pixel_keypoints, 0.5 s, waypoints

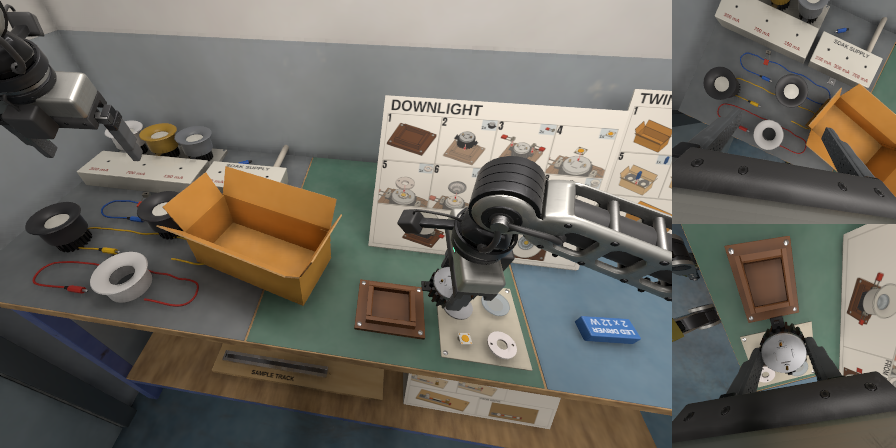R 180 93 473, 5 58 81, 10 -81 57, 57. L -364 -111 453, -11 40 91, 99 2 12, 110. Base. Head 6 46. Camera 1307, 0 -70 -72

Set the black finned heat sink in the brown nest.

R580522600566621559566568557 L191289500302391500208385500 B500500500 E500500
